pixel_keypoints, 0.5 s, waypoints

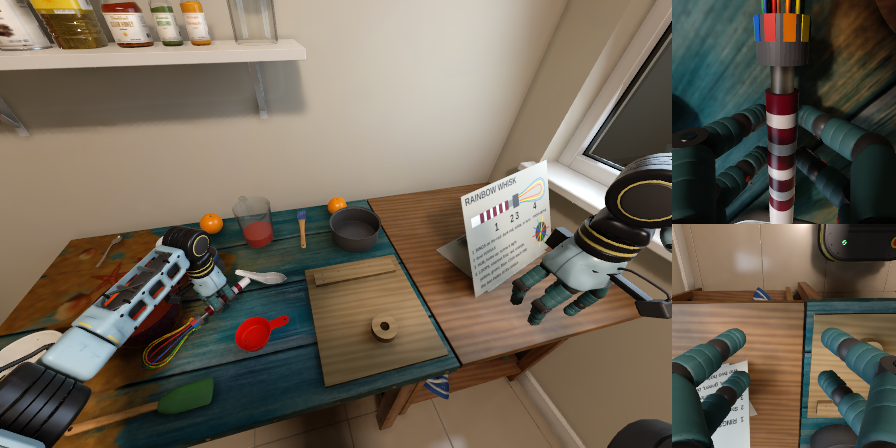R 345 131 414, 0 76 65, -97 15 -18, 53, tips 19 -35 131, 19 35 131, -19 35 131, -19 -35 131. L -313 208 670, 0 76 65, -81 -38 45, 17, tips 18 15 131, 19 -18 131, -19 -18 131, -19 15 131. Base. Camera 1389, 0 -76 -65

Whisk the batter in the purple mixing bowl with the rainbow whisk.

R754543499725610500686625498t500500500i500500500m500501500r500500500 L359573431378609445383615454t500492497i500514495m500513495r500488496 B500500500
